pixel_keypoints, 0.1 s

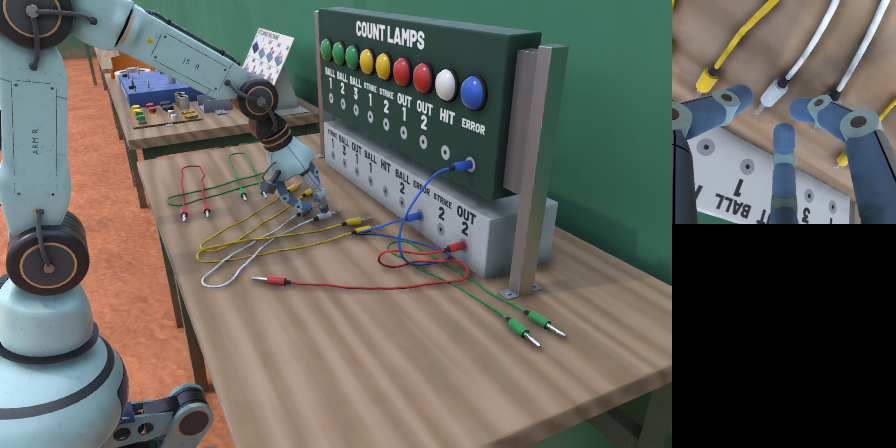R -46 -45 1096, 40 72 57, -57 -30 77, 27, tips 0 -35 147, 12 7 147, -13 8 147. Base. Camera 473, -3 -90 -43

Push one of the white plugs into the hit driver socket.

R450400505483474506472466502t500506500i496497500m505497500 B500500500
